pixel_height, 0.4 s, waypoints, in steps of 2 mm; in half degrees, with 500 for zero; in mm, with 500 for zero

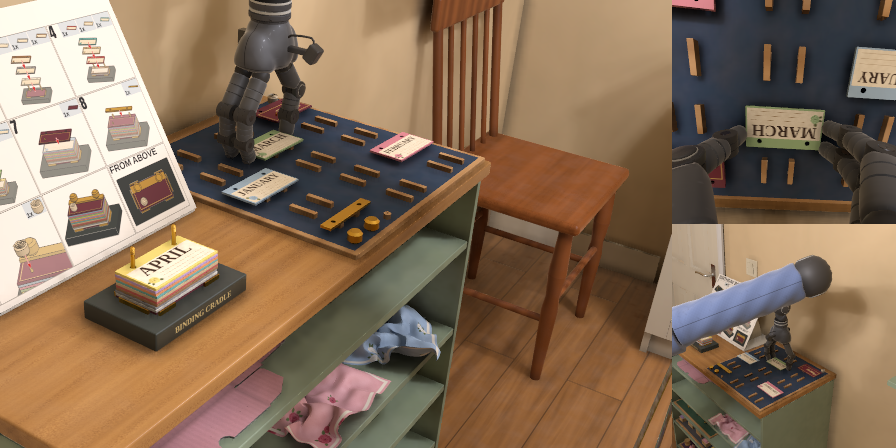R -70 516 1256, -1 100 -1, -52 -1 -85, 96, tips 0 -60 177, 15 58 178, -15 58 178. Camera 1346, 3 46 89, 100 -7 0

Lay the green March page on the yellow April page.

R270120430500499499485t500508500i500491500m500491500
